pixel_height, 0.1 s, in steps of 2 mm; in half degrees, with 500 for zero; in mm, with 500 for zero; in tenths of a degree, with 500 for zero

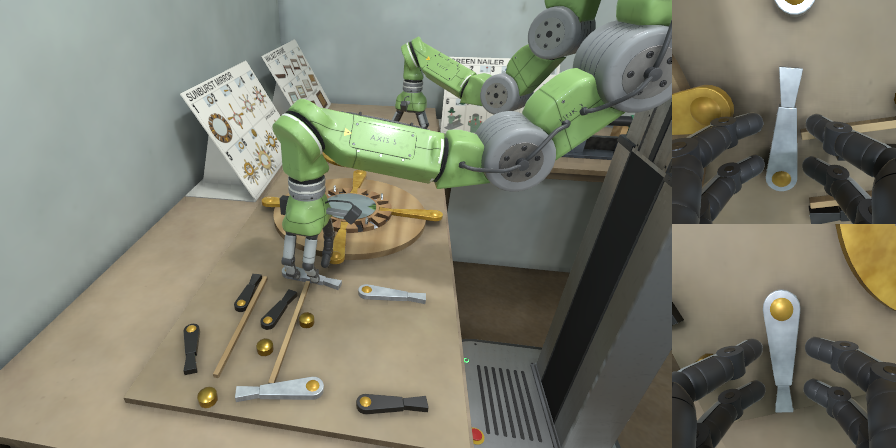R 231 449 1267, 0 100 0, -92 0 40, 31, tips 18 -23 146, 18 24 146, -18 23 147, -18 -23 146. L -46 452 595, 0 100 0, -34 0 -94, 31, tips 19 23 146, 18 -24 147, -18 -23 147, -18 23 146. Base. Camera 1304, 0 52 85, 100 0 0

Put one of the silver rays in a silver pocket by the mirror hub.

R407137427500500500501t500500500i500500500m500500500r500500500 L310270421500500500499t500500500i500501499m500500500r500500500 B500500500
